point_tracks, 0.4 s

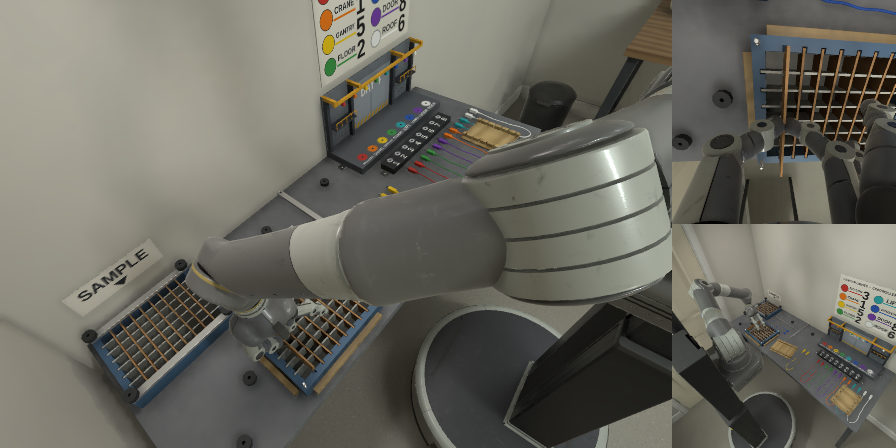R -111 224 711, 14 58 81, 65 -67 37, 0, tips 0 -11 175, 30 100 175, 0 9 177, -30 95 177. Base. Camera 1556, -7 -64 -77
0: (260.6, 313.1, 0.614)
1: (275.5, 339.5, 0.707)
2: (282.6, 331.6, 0.714)
3: (0.000, -0.011, 0.175)
4: (0.030, 0.100, 0.175)
5: (0.000, 0.009, 0.177)
6: (-0.030, 0.095, 0.177)
base: (0.000, 0.000, 0.000)

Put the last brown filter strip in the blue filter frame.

0: (260.7, 313.5, 0.618)
1: (275.9, 339.7, 0.711)
2: (282.9, 331.9, 0.718)
3: (0.000, 0.002, 0.169)
4: (0.030, 0.099, 0.175)
5: (0.000, -0.011, 0.167)
6: (-0.030, 0.094, 0.177)
